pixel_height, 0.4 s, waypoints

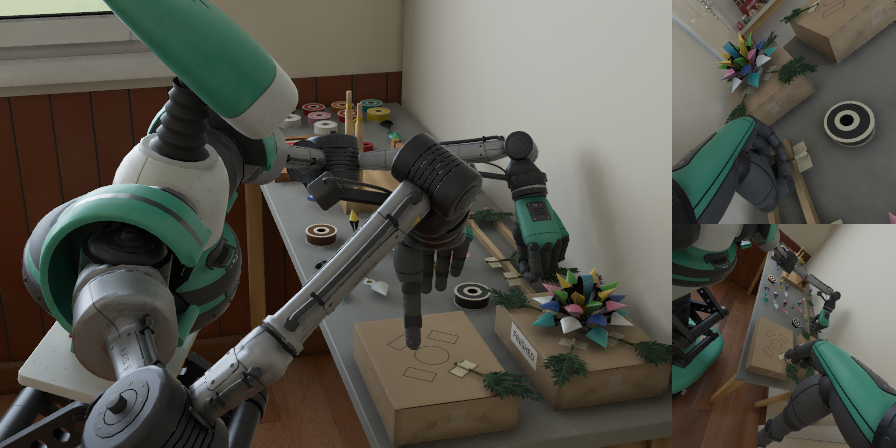R 84 503 881, 0 100 0, 10 0 100, 96, tips 15 -12 123, 21 106 124, 4 106 125, -13 107 122, -28 104 102. L 323 749 1408, 0 100 0, -23 0 97, 0, tips 18 -38 106, 20 -52 108, 6 -43 68, -10 -40 61, -21 -40 55. Base. Camera 774, 0 42 91, 100 0 0

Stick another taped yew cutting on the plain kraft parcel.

R414308270t500500500 L516256091500472500500t500498499i500502499m500499499r500498499l500500498 B500500500
